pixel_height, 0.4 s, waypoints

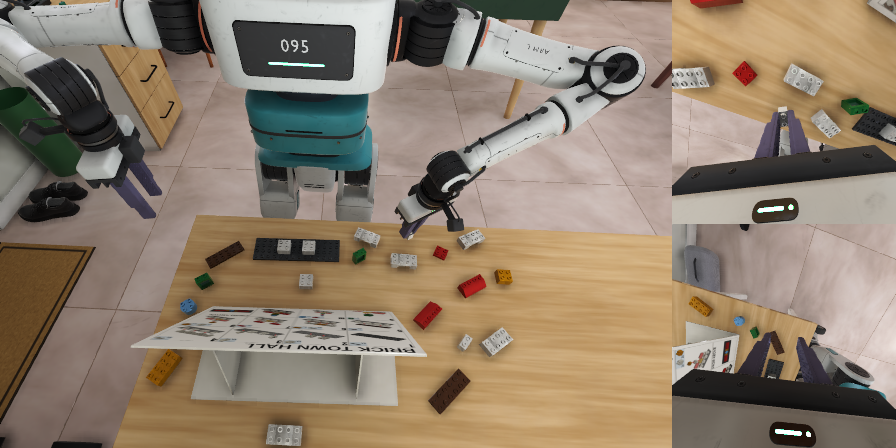R -378 524 408, 0 100 0, -10 0 100, 48. L 191 691 448, -8 99 13, -87 0 -49, 14. Base. Camera 741, 1 83 56, 100 -1 0

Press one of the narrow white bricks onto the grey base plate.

R150201217 L352228095500542500486 B500500500
